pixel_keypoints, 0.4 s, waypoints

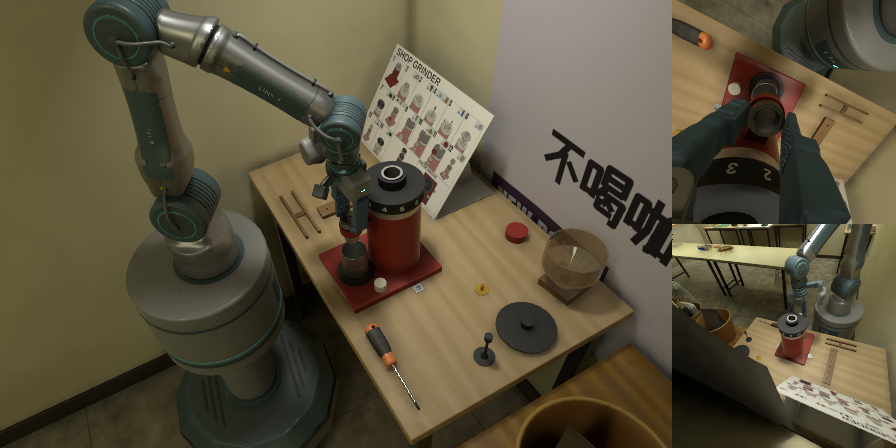R 17 -27 1092, 2 59 81, -57 -66 50, 43. Base. Camera 980, -10 -68 -73

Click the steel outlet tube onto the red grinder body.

R508429506515496508500472504 B500500500
